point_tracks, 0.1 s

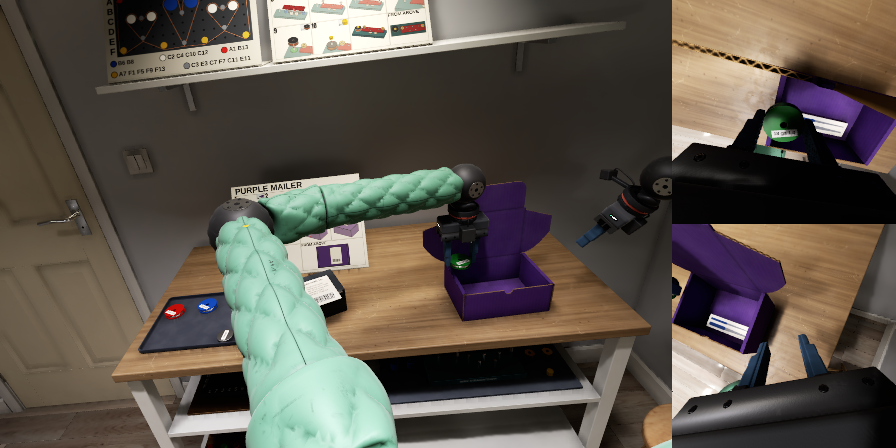R 607 34 900, -25 60 76, 82 -29 49, 40. L 313 88 946, 11 86 49, 99 -13 1, 53. Base. Camera 675, -11 -88 -45
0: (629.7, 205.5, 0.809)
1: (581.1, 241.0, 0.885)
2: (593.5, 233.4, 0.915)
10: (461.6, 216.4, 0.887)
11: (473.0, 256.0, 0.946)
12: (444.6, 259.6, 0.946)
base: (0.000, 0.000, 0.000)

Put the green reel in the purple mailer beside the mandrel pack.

0: (629.7, 205.3, 0.808)
1: (581.1, 240.9, 0.885)
2: (593.5, 233.2, 0.915)
10: (488.3, 212.7, 0.888)
11: (496.2, 252.6, 0.948)
12: (471.7, 255.8, 0.948)
